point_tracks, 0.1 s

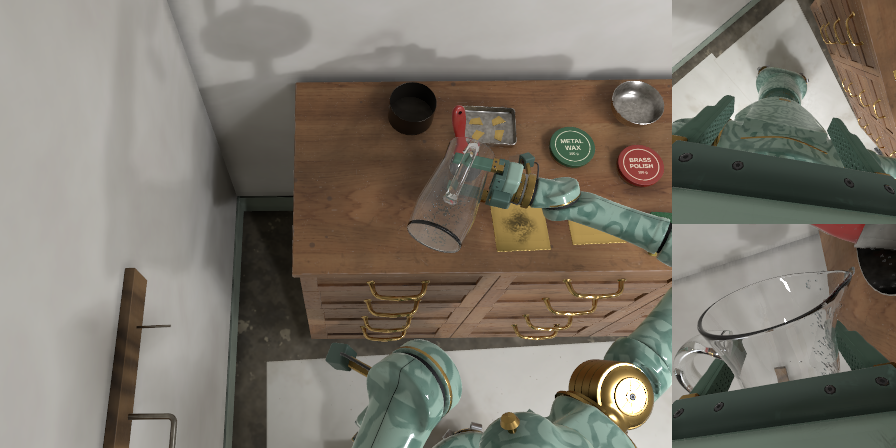R 242 -102 1258, -95 -25 16, 4 43 90, 102. L 77 238 804, 0 38 93, 70 -66 27, 110. Camera 1302, 0 -37 -93
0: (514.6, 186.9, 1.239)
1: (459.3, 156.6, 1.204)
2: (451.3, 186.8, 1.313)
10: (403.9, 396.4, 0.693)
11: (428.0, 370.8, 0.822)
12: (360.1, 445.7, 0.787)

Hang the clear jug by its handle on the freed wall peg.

0: (513.3, 190.1, 1.234)
1: (456.1, 164.7, 1.202)
2: (451.2, 185.9, 1.308)
10: (404.2, 397.3, 0.693)
11: (428.2, 371.4, 0.821)
12: (360.3, 446.4, 0.787)
